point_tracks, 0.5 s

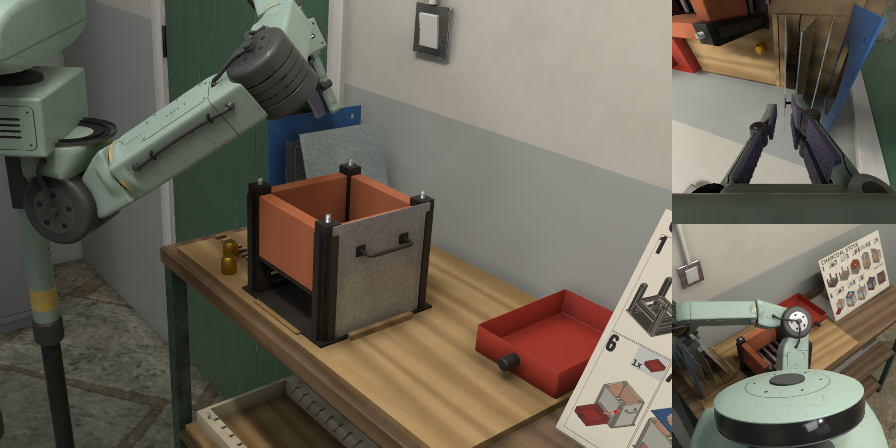R -16 -216 1391, 43 85 30, -57 -1 82, 18. Base. Camera 600, 4 -92 -39
0: (296.6, 41.1, 1.355)
1: (332.1, 101.5, 1.375)
2: (320.2, 104.1, 1.407)
base: (0.000, 0.000, 0.000)

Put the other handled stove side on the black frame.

0: (300.9, 49.5, 1.359)
1: (336.2, 109.6, 1.381)
2: (324.3, 111.9, 1.412)
